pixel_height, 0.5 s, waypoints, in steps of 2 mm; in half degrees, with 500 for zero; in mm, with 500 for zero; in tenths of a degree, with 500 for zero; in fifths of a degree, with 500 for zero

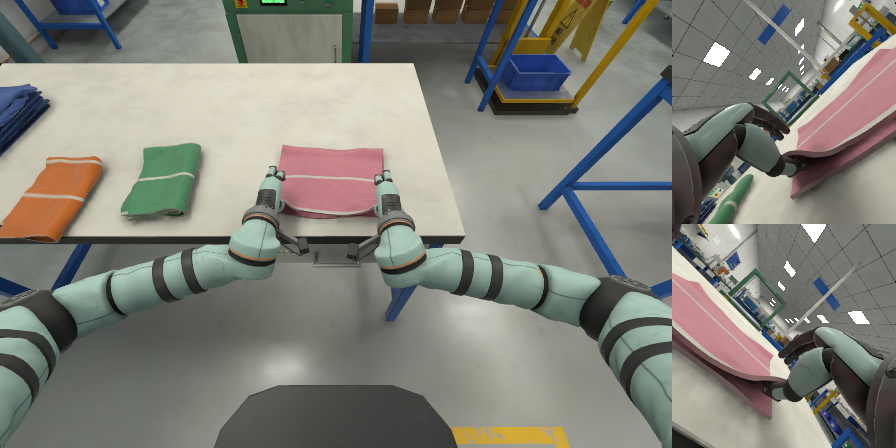R 93 467 388, 0 74 67, 1 -67 74, 40, tips 13 13 104, 17 66 105, 3 65 105. L -121 467 400, 0 74 67, 0 67 -74, 40, tips 13 -13 105, 17 -66 105, 4 -65 105. Base. Head 0 46. Camera 1307, 0 83 56, 100 0 0

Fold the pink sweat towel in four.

R381211422498498499501t500499500i500500500m500500500 L277207422498500500501t500500500i501500500m500500500 B500500500 E500499
